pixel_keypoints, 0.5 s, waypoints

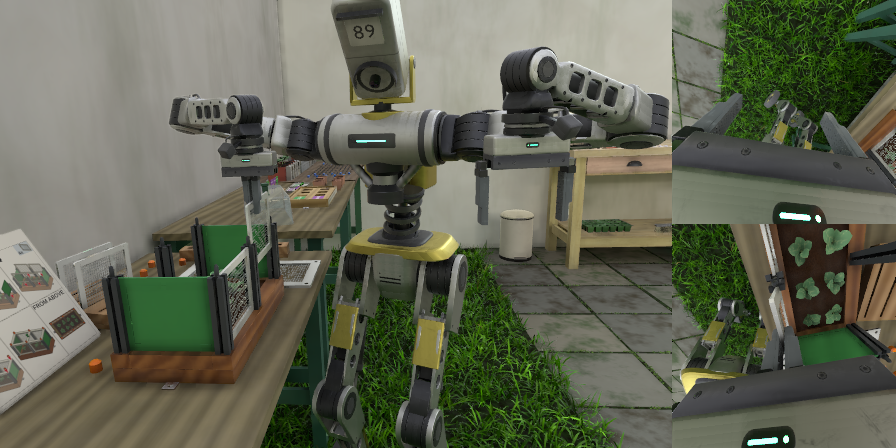R -180 -34 1020, 5 97 23, -99 2 11, 4. L 285 -15 714, 5 97 23, -100 5 -1, 110. Base. Camera 457, -5 -97 -23

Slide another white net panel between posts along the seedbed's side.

R415436515424516515416516514 L688365500 B500500500
